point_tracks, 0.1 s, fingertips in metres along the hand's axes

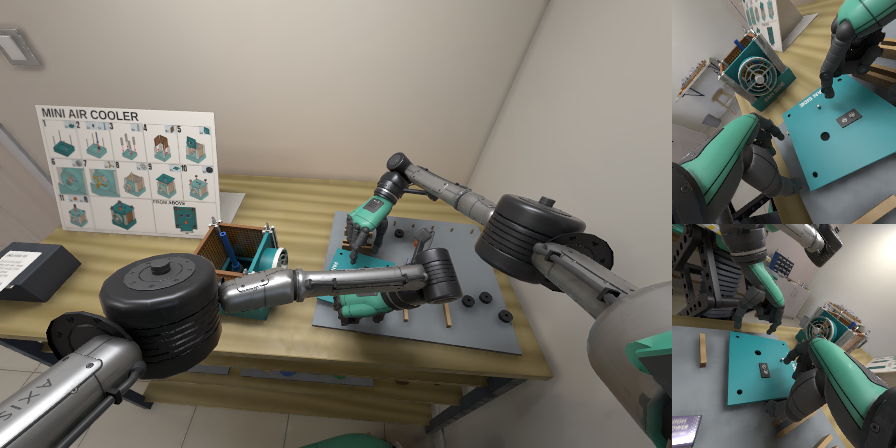R 70 72 635, -12 90 43, -73 22 -65, 42, tips 15 8 124, 15 86 125, 6 44 74, -10 40 66, -22 40 59. L 43 179 540, -2 71 70, 96 21 -19, 43, tips 15 -7 124, 15 -86 126, 6 -43 74, -10 -40 66, -22 -39 60. Base. Head -14 41. Camera 549, 1 -71 -70
0: (373.1, 207.0, 0.583)
1: (372.3, 249.5, 0.655)
2: (355.2, 257.0, 0.615)
3 thumb: (0.015, 0.008, 0.124)
4 index: (0.015, 0.086, 0.125)
5 middle: (0.006, 0.044, 0.074)
6 ring: (-0.010, 0.040, 0.066)
7 little: (-0.022, 0.040, 0.059)
10: (361.5, 277.6, 0.455)
11: (371.5, 315.3, 0.533)
12: (341.5, 306.8, 0.546)
13 thumb: (0.015, -0.007, 0.124)
14 index: (0.015, -0.086, 0.126)
15 middle: (0.006, -0.043, 0.074)
16 ring: (-0.010, -0.040, 0.066)
17 little: (-0.022, -0.039, 0.060)
base: (0.000, 0.000, 0.000)
head: (-0.237, 0.719)

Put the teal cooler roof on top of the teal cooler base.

0: (372.2, 210.2, 0.590)
1: (371.5, 251.9, 0.662)
2: (354.5, 259.6, 0.621)
3 thumb: (0.015, 0.007, 0.124)
4 index: (0.015, 0.087, 0.125)
6 ring: (-0.010, 0.040, 0.065)
10: (360.5, 280.6, 0.463)
11: (371.0, 317.4, 0.541)
12: (341.4, 309.0, 0.553)
14 index: (0.014, -0.086, 0.126)
15 middle: (0.006, -0.044, 0.074)
17 little: (-0.021, -0.039, 0.060)
head: (-0.235, 0.719)
